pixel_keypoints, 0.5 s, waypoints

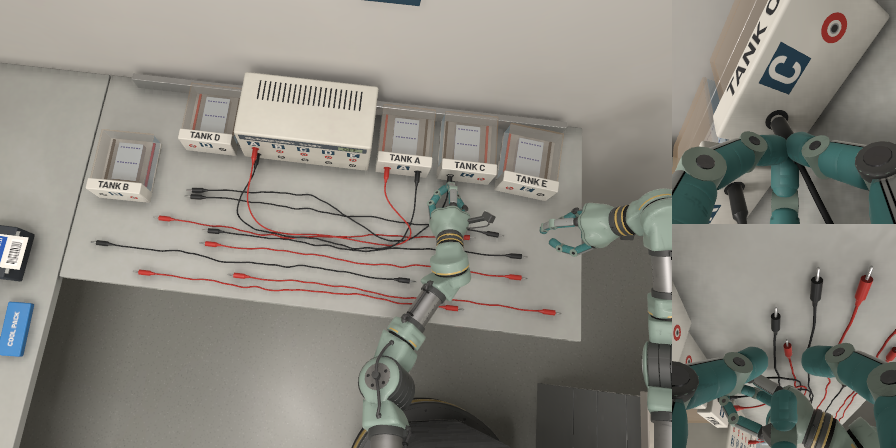R 480 18 1143, -50 15 86, -55 71 -44, 25, tips 0 -20 147, 19 11 147, -18 10 146. L 274 -85 1254, 12 -77 63, 83 42 36, 1, tips 0 10 144, 4 -3 144, -9 -4 145. Base. Camera 1242, 0 -25 -97

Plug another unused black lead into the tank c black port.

R763498501717501500710520503t500500500i500500500m500500500 L611499502612444500608441502t500492496i490506493m512506493 B500500500
